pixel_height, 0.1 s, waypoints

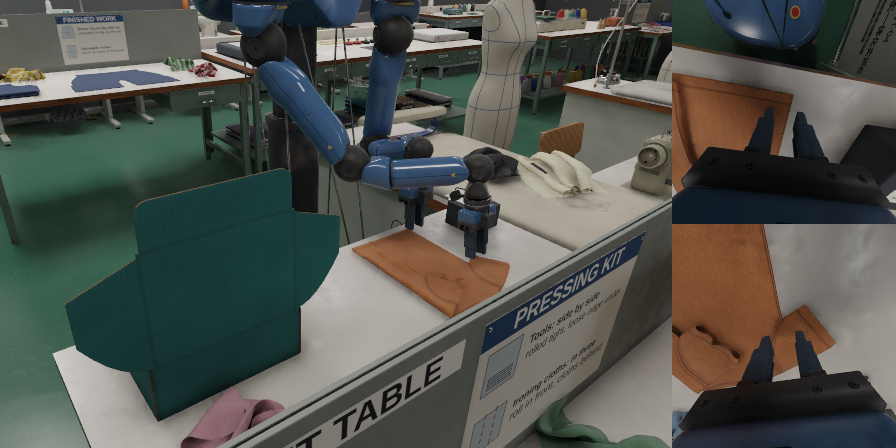R 388 676 1166, 10 99 -10, 80 -2 61, 33. L 251 687 1341, 3 100 -4, 80 0 61, 29. Base. Camera 724, 1 46 89, 100 -3 0

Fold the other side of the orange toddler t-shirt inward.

R490253035501500503500 L409224030502500502500 B500500500
